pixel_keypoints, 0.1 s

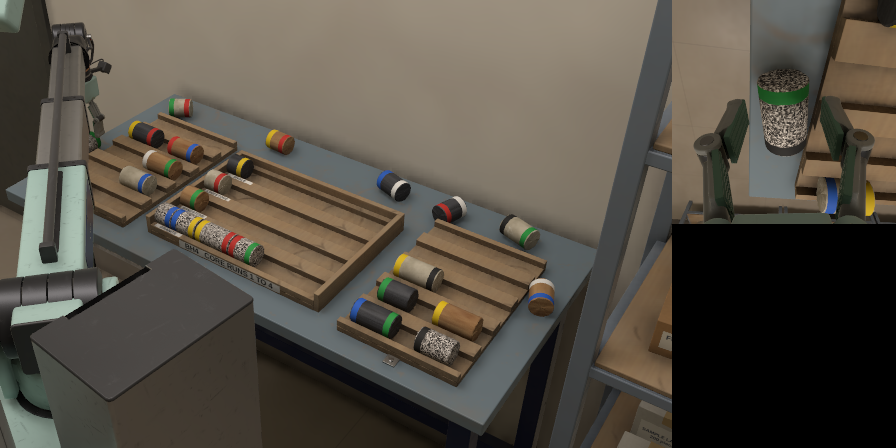R -593 -228 2046, -1 80 60, 91 26 -33, 60. Base. Camera 1082, 1 -80 -60

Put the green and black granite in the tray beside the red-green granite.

R245304508 B500500500
